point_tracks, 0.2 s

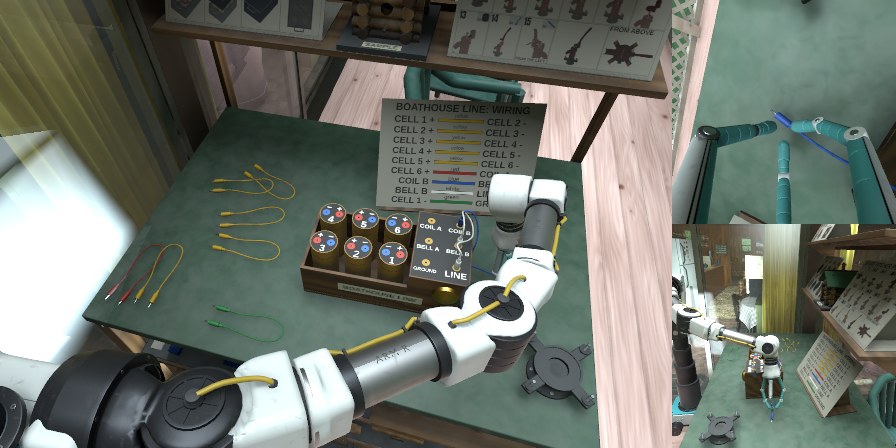R 435 120 1090, 33 61 72, -86 -11 49, 22, tips 0 -17 200, 15 9 199, -15 8 200. Base. Camera 992, -3 -62 -78
0: (512.0, 244.0, 1.003)
1: (523.5, 274.0, 1.079)
2: (505.2, 271.1, 1.100)
3: (0.000, -0.017, 0.200)
4: (0.015, 0.009, 0.199)
5: (-0.015, 0.008, 0.200)
base: (0.000, 0.000, 0.000)

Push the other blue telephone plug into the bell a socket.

0: (513.4, 247.4, 1.009)
1: (524.6, 277.0, 1.085)
2: (506.6, 274.1, 1.106)
4: (0.015, 0.008, 0.199)
5: (-0.016, 0.009, 0.200)
